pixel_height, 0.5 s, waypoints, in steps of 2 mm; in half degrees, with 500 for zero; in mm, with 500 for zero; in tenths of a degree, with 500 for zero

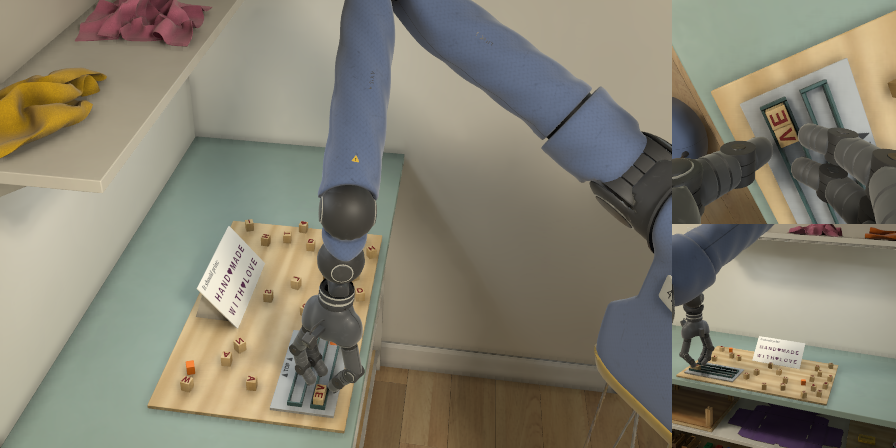R -10 1058 1057, -9 100 1, -81 -8 58, 18, tips 0 -21 177, 15 21 178, -15 17 177. Base. Camera 1920, 0 57 82, 100 -1 0

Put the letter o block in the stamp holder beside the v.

R311304440499544495504t500498500i500501500m500504501 B500500500
